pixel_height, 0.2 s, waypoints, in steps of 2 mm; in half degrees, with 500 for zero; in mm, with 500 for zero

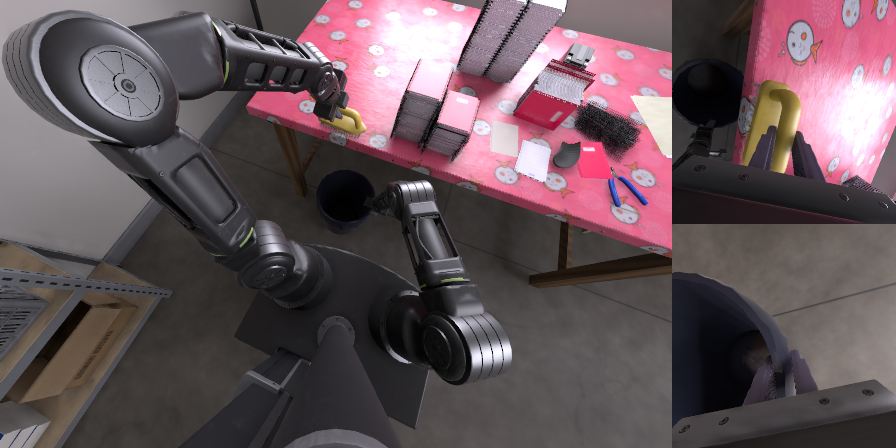R 185 1042 486, 1 94 33, 92 13 -38, 22. L 13 515 575, 23 82 52, 34 -57 75, 24. Camera 1356, 0 93 36, 100 0 0

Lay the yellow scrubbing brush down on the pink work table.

R377208157501517502478 L333100421501504500476
